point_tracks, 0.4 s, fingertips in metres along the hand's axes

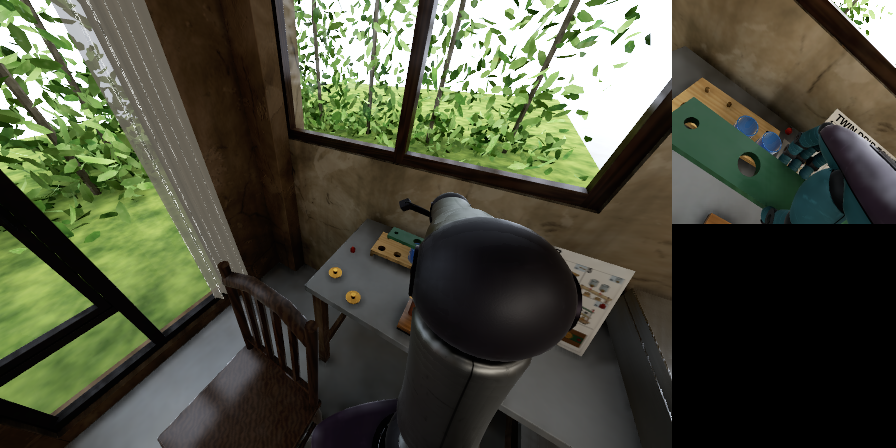R 294 69 690, -1 78 62, 56 -51 65, 46, tips 16 17 124, 20 78 125, 4 78 125, -12 77 122, -27 73 109. Base. Camera 1529, 0 -79 -62
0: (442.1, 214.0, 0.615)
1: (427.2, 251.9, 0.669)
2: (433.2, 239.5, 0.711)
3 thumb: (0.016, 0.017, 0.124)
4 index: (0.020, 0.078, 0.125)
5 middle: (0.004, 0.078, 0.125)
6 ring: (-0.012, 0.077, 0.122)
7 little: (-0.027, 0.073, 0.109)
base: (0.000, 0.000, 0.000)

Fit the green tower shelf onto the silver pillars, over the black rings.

0: (491.0, 214.5, 0.524)
1: (469.9, 256.7, 0.582)
2: (472.8, 245.3, 0.615)
3 thumb: (0.017, 0.052, 0.113)
4 index: (0.020, 0.057, 0.121)
5 middle: (0.005, 0.066, 0.122)
6 ring: (-0.012, 0.072, 0.121)
